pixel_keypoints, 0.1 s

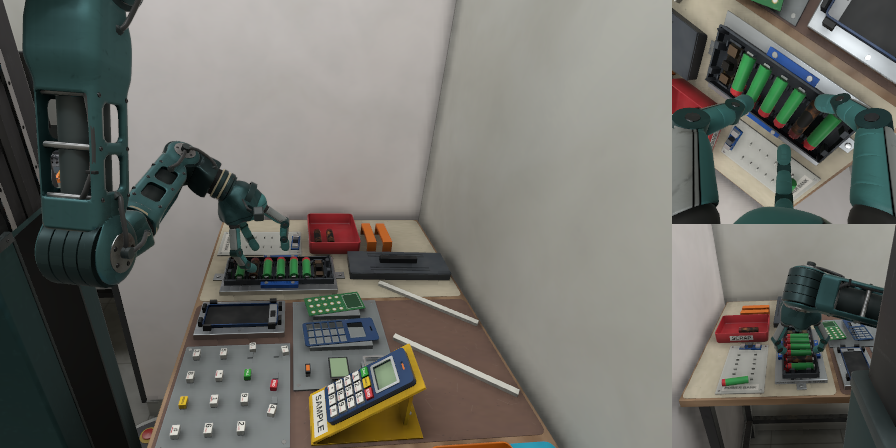R -154 58 821, 29 83 48, -95 31 5, 76, tips 0 -46 152, 41 23 153, -40 23 153. Base. Camera 496, 5 -88 -46

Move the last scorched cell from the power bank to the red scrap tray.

R403475508445537507406556506t500500500i500500500m500500500 B500500500
